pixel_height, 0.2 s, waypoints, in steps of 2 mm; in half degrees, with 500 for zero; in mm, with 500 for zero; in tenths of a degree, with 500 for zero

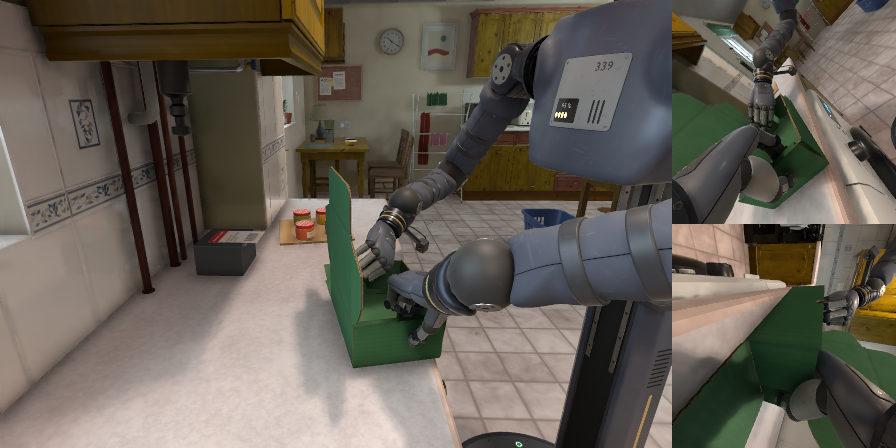R 23 358 686, -80 59 -14, 17 -1 -99, 0, tips 15 41 124, 21 53 126, 4 53 124, -12 53 120, -28 51 109. L 111 342 493, -21 96 20, 11 23 -97, 11, tips 16 -35 123, 24 -61 125, 6 -60 126, -11 -43 56, -22 -42 50. Base. Camera 1305, 0 32 95, 100 1 0

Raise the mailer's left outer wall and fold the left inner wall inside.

R348281473500500500500t504529486i499481491m501493496r500499500l500500500 L410332479470494501489t501486495i498508497m500508496r501503508l501503507 B500500500
